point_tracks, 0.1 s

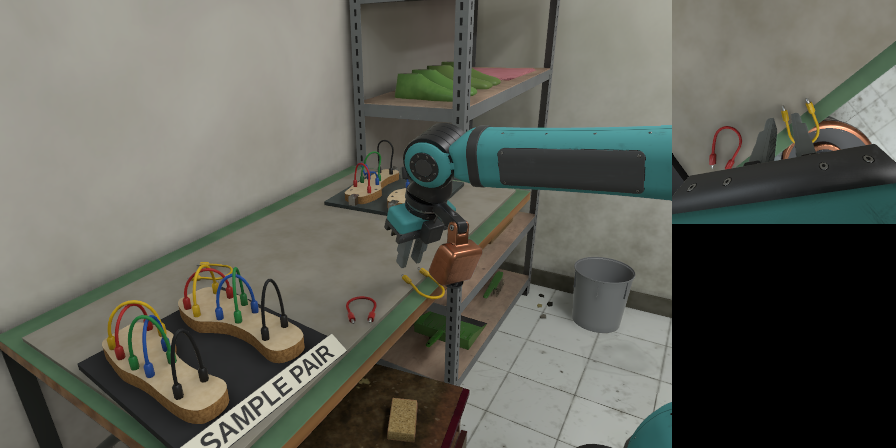R 135 62 911, -10 75 66, 89 -24 40, 22. Camera 490, -6 -92 -39
0: (422.3, 206.5, 0.832)
1: (398.9, 259.7, 0.903)
2: (417.9, 253.7, 0.919)

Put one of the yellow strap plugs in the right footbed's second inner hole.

0: (422.0, 209.7, 0.835)
1: (398.7, 262.5, 0.905)
2: (417.6, 256.4, 0.922)
